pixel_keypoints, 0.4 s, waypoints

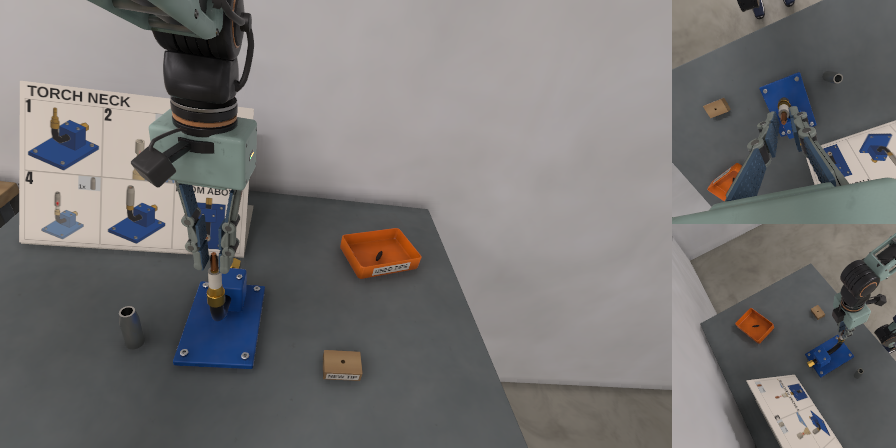R -161 40 493, -15 80 58, -99 -15 -4, 20. Camera 544, 15 -80 -59

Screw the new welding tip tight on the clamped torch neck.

R373426500390535526364554475
